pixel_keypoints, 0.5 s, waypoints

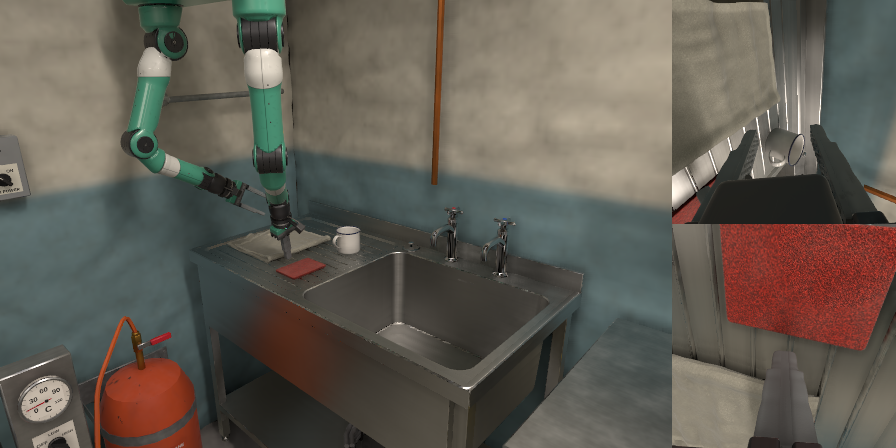R -166 107 1648, 7 79 61, -68 48 -55, 0. L -258 -68 1723, 74 34 58, 34 -93 12, 50. Base. Camera 1552, -3 -95 -32

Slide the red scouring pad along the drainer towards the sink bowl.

R452513492461552490455559486 L401455485432457491428485484 B500500500
